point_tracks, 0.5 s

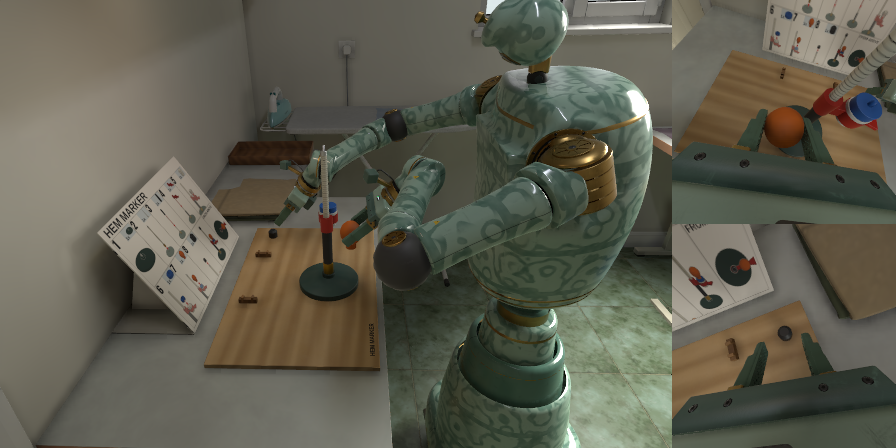R -156 -22 1333, -58 64 51, 21 -49 85, 48. L 28 22 1022, -74 58 34, 1 -49 87, 46. Base. Camera 713, -3 -87 -49
0: (303.7, 187.6, 1.272)
1: (277.6, 221.2, 1.304)
2: (284.8, 210.2, 1.362)
10: (389.4, 200.8, 0.982)
11: (347.3, 225.8, 1.051)
12: (347.7, 240.8, 0.994)
base: (0.000, 0.000, 0.000)

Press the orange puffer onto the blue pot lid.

0: (303.7, 187.5, 1.272)
1: (277.6, 221.2, 1.304)
2: (284.7, 210.1, 1.362)
10: (386.8, 154.5, 1.014)
11: (348.3, 180.0, 1.090)
12: (344.9, 190.1, 1.043)
